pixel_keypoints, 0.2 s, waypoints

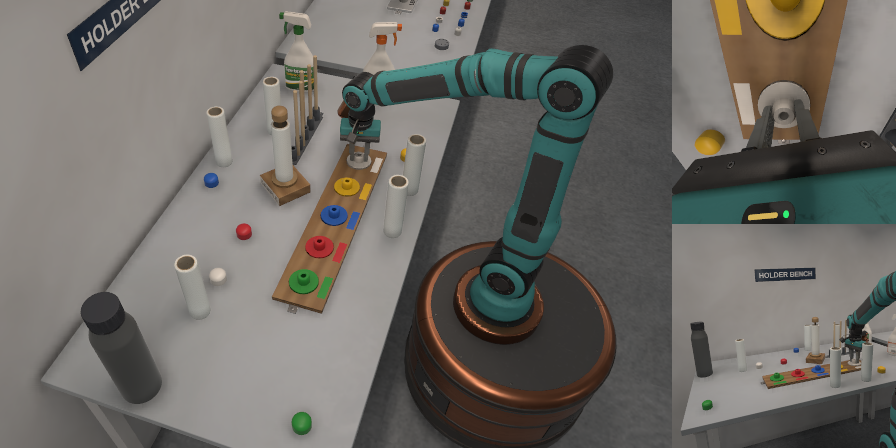R 68 -198 1674, -1 67 74, -100 -7 5, 29. Base. Camera 1145, 1 -67 -74

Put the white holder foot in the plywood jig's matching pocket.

R524350500534400500511397501 B500500500
